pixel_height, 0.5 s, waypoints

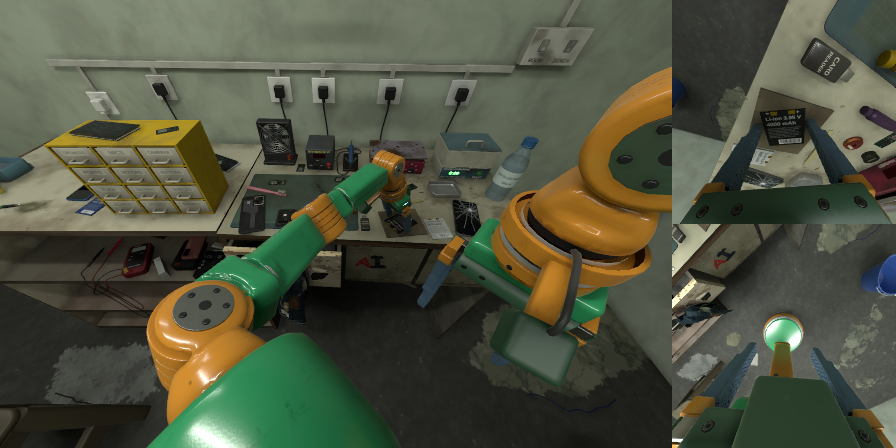R 146 273 92, 0 100 0, 70 0 -71, 80. L 180 473 449, 31 93 19, -53 1 85, 67. Camera 492, 0 73 68, 100 0 0

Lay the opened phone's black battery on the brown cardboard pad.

R460323219500500500500 L398213057500500500509
